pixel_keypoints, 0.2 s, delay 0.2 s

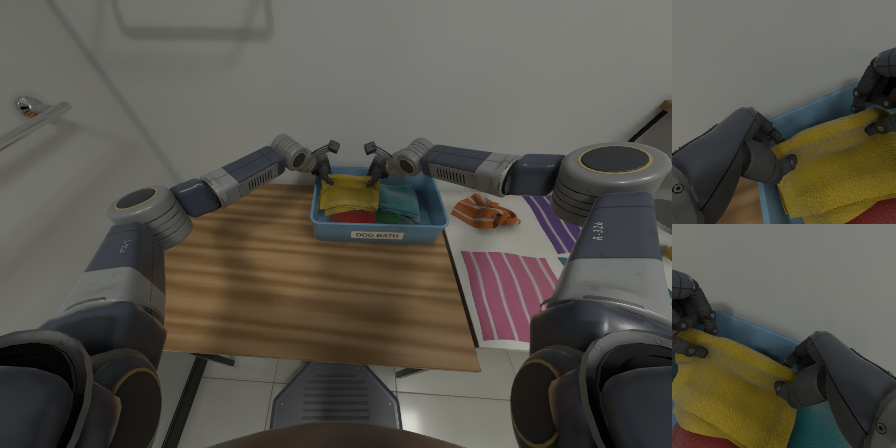R 108 -140 750, -36 54 76, 7 -80 60, 1, tips 13 37 123, 16 60 124, 7 45 63, -10 43 56, -22 42 51. L -20 -147 755, 36 57 74, -5 80 -60, 1, tips 20 -37 123, 16 -60 124, 7 -45 63, -10 -43 56, -22 -42 51. Base. Head 0 52. Camera 614, 0 -61 -79

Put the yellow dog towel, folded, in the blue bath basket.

R550397517531439518531436510t503511497i501489496m500500500r500500500l501499500 L479393520493437520493433512t497490497i502511496m500500500r500500500l500500500 B500500500
